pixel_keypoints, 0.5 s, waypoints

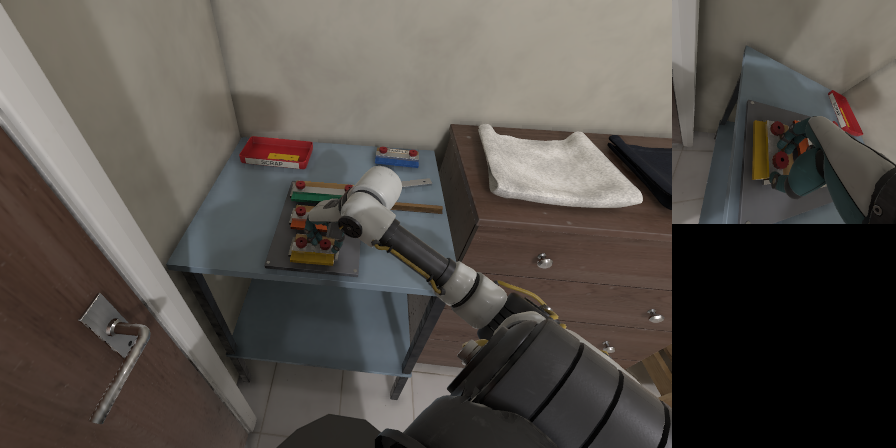R -24 44 730, -1 70 72, -82 -42 40, 35, tips 15 21 124, 24 72 125, 6 72 125, -10 41 64, -22 40 59. Base. Head -39 44. Camera 611, 2 -70 -72

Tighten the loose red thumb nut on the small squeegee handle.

R488469501495524521482529479t500511500i500488500m500489500r500500502l500500500 B500500500 E501500
